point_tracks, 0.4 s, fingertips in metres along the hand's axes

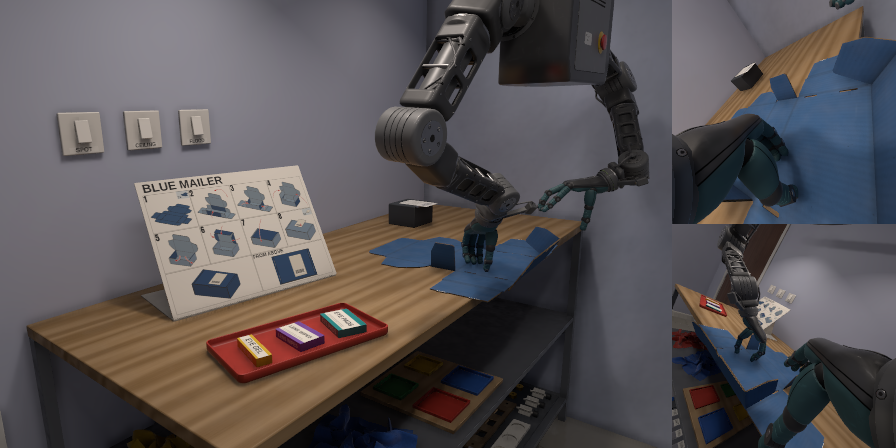R 610 -20 1367, -43 89 16, -90 -44 -1, 96, tips 15 -12 123, 21 104 125, 4 106 125, -13 107 121. L 373 98 1300, 2 97 22, 12 22 -97, 43, tips 13 -16 124, 21 -75 124, 4 -75 124, -12 -77 122. Base. Camera 1194, -2 -97 -23
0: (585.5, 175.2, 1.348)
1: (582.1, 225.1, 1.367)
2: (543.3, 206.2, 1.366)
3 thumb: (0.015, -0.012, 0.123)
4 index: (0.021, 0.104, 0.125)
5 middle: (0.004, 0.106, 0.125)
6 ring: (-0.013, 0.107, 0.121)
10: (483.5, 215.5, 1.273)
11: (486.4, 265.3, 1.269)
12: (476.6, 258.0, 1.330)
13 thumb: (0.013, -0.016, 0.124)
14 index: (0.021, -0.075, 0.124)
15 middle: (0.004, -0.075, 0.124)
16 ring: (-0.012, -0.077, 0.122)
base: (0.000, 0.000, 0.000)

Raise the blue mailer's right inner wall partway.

0: (613.8, 189.2, 1.360)
1: (609.6, 238.8, 1.372)
2: (568.6, 217.8, 1.401)
3 thumb: (0.015, -0.013, 0.122)
4 index: (0.021, 0.106, 0.124)
6 ring: (-0.012, 0.107, 0.121)
10: (483.3, 219.8, 1.273)
11: (484.6, 268.8, 1.276)
12: (477.0, 263.0, 1.323)
13 thumb: (0.015, -0.021, 0.124)
14 index: (0.021, -0.074, 0.125)
15 middle: (0.004, -0.075, 0.125)
